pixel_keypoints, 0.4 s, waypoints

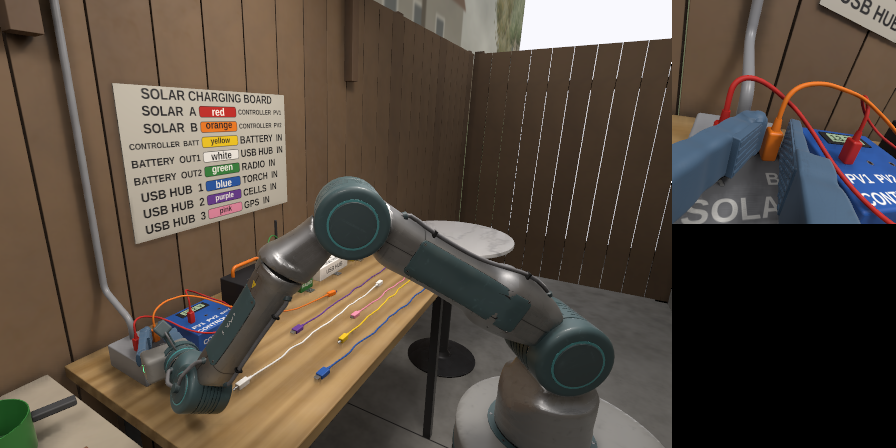R -375 227 818, -62 -17 76, 78 -18 60, 17. Base. Camera 513, 0 -96 -27

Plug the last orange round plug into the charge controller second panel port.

R346695471317663471338652477 B500500500
